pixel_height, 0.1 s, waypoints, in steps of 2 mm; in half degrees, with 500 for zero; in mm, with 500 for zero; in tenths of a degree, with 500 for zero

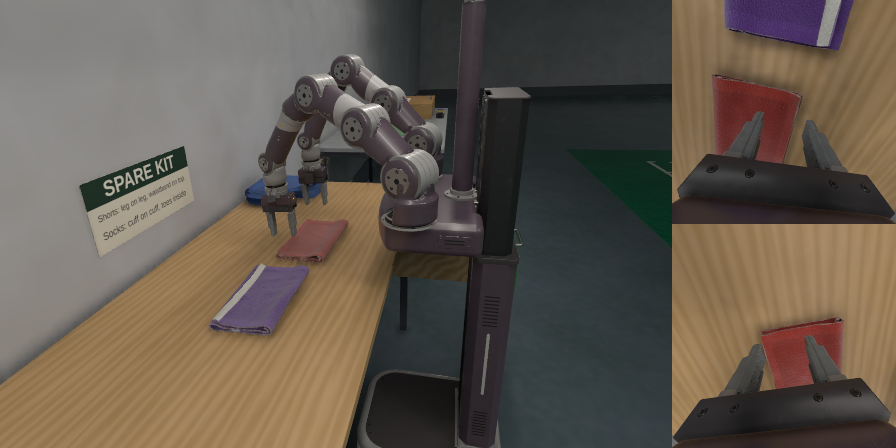R -96 506 1469, 5 100 -1, 96 -5 -27, 58. L -186 516 1221, 6 100 -1, -97 6 24, 55. Base. Camera 1401, -2 38 93, 100 5 0

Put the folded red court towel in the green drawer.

R306212430498497496500 L284236431499500497500 B500500500
